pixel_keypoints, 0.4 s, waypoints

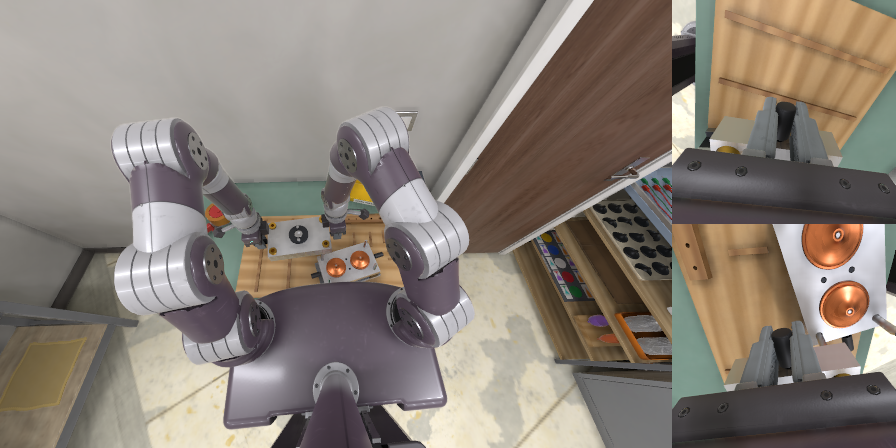R 2 32 801, 2 49 87, 15 86 -49, 19. L -258 64 778, 0 49 87, -15 -86 49, 19. Base. Camera 912, 0 -49 -87

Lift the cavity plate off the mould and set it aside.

R464481538469503528468510539 L383484559398507546397514558 B500500500
